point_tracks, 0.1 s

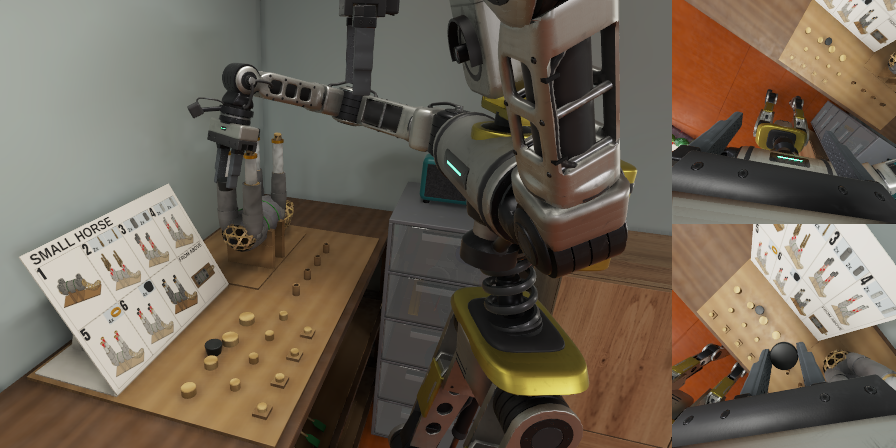R -233 -93 981, -21 95 22, -72 -30 63, 35. L 27 -186 596, -3 92 40, -5 -40 91, 110. Base. Camera 648, 3 -92 -40
0: (233.6, 122.2, 0.954)
1: (232.2, 182.2, 0.963)
2: (217.5, 175.9, 0.998)
10: (361.2, -27.7, 0.548)
11: (351.9, 72.7, 0.655)
12: (361.1, 84.5, 0.536)
base: (0.000, 0.000, 0.000)

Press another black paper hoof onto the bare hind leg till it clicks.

0: (240.0, 105.3, 0.984)
1: (237.8, 163.5, 0.995)
2: (224.7, 158.1, 1.029)
10: (361.2, -27.7, 0.548)
11: (351.9, 72.7, 0.655)
12: (361.0, 84.4, 0.536)
